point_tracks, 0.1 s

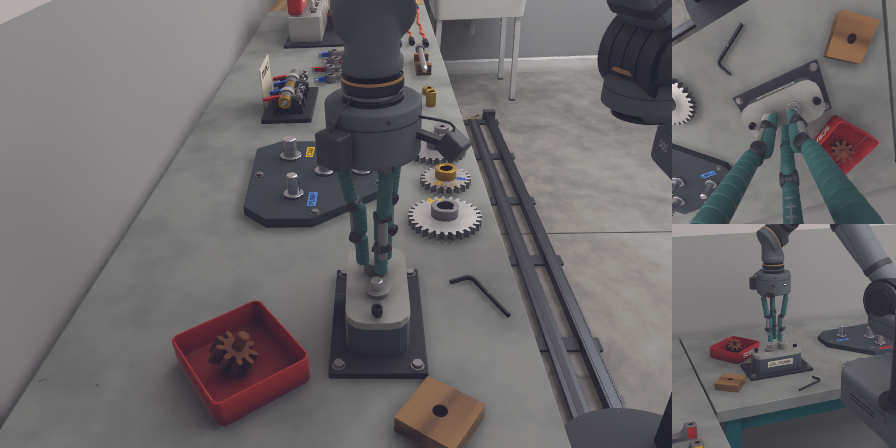R 49 38 705, 5 84 54, 27 50 -82, 18. Camera 520, -5 -84 -54
0: (373.3, 164.9, 0.641)
1: (370.3, 245.8, 0.720)
2: (380.6, 263.1, 0.689)

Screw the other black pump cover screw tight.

0: (372.9, 175.1, 0.622)
1: (363.2, 259.3, 0.698)
2: (386.9, 272.4, 0.674)
